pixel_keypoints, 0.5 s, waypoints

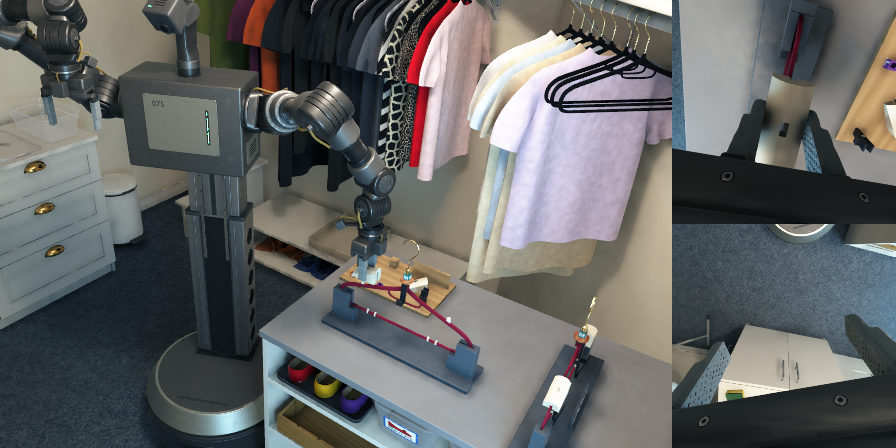R -654 -255 1466, -4 86 50, 98 12 -12, 110. L 84 132 1594, -4 86 50, 57 -39 72, 35. Base. Camera 1111, 4 -86 -51

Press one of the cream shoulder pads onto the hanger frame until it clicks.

R231277500 L530518505529571497525576513 B500500500
